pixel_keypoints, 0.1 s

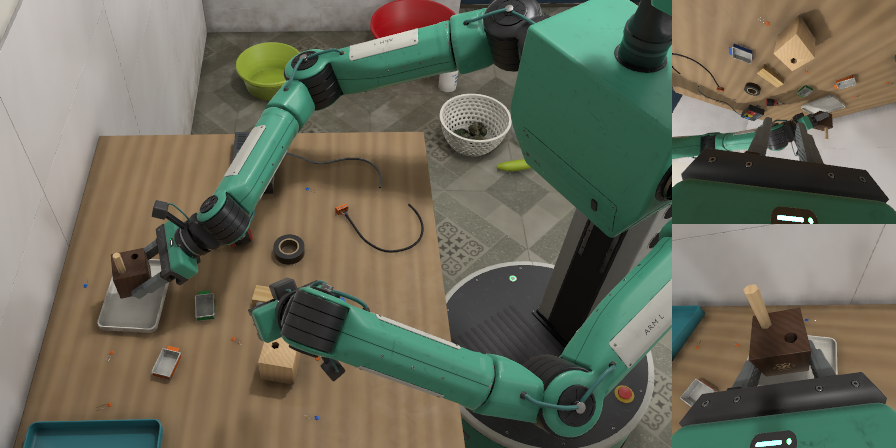R -366 98 1362, -81 51 29, -26 -75 61, 60. L -93 123 1144, -31 -1 95, -89 36 -29, 36. Base. Camera 1174, 0 -64 -77

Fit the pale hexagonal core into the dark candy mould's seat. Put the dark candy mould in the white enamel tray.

R351535510305606512301562507 L460631500 B500500500
